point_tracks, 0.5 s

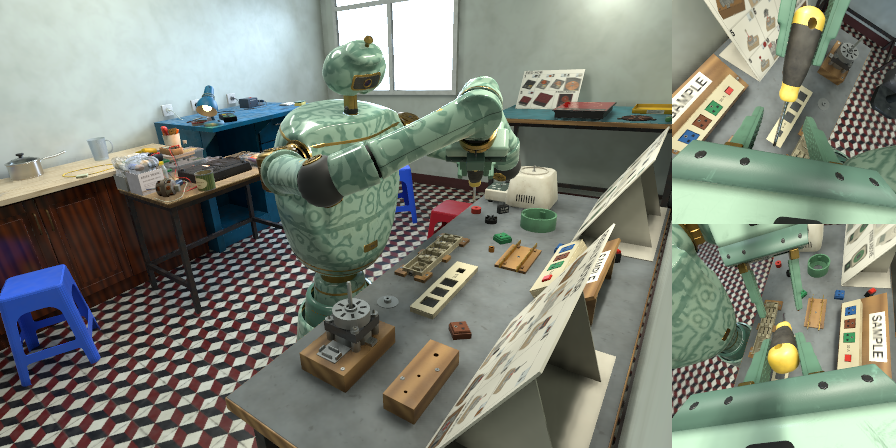R 296 -115 896, 27 36 89, 95 5 -31, 32. L 324 -119 981, -14 96 -25, -95 -5 31, 56. Base. Camera 581, -8 -92 -39
0: (475.6, 137.9, 0.789)
1: (461.5, 168.5, 0.904)
2: (487.4, 168.7, 0.888)
10: (477.1, 125.2, 1.010)
11: (457.4, 171.6, 0.993)
12: (491.8, 172.1, 0.969)
base: (0.000, 0.000, 0.000)

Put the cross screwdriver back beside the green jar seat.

0: (475.6, 137.9, 0.789)
1: (463.9, 168.4, 0.903)
2: (484.9, 168.6, 0.890)
10: (475.9, 136.9, 1.003)
11: (456.2, 183.8, 0.986)
12: (490.7, 184.7, 0.962)
